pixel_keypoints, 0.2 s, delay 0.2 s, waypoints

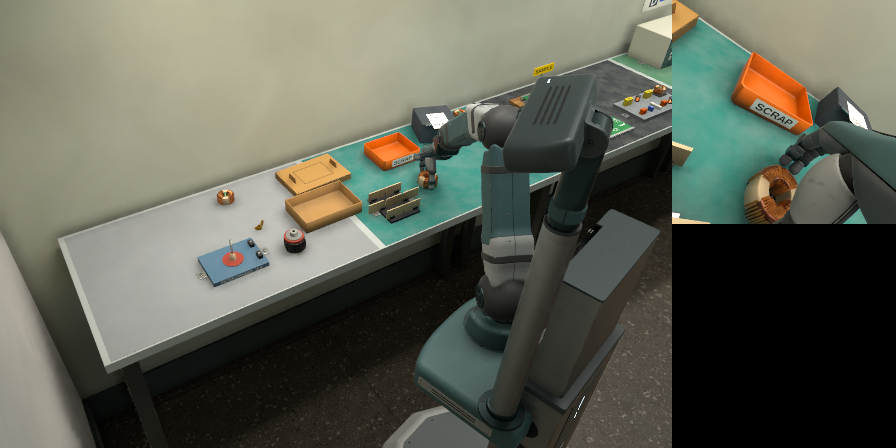R 272 -140 1749, -1 76 64, -11 -64 76, 74, tips 15 3 125, 21 91 126, 4 91 125. Base. Camera 1868, 0 -76 -64

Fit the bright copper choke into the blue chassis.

R594377500593440503586417497t500507500i500493500m500492501 B501500500
